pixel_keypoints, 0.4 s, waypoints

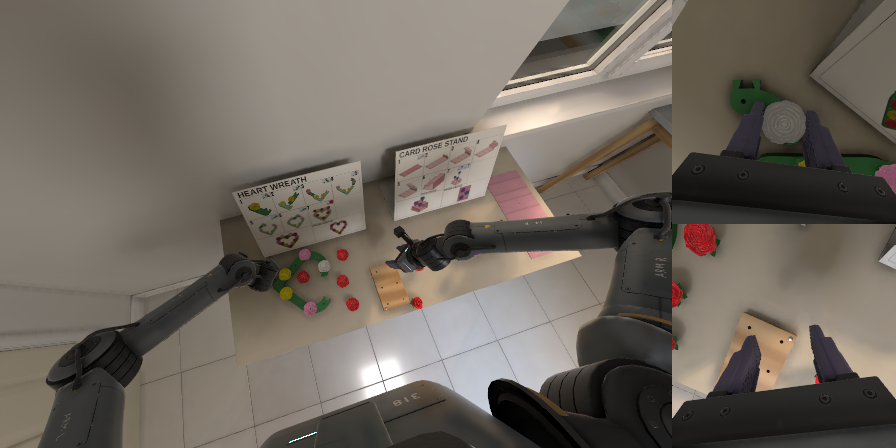R 207 114 798, -23 17 96, 64 -72 28, 57. L -259 173 854, -23 11 97, 73 -63 25, 44. Base. Camera 893, 0 -36 -93

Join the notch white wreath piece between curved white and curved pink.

R577545500 L423571444435559451422573455 B500500500
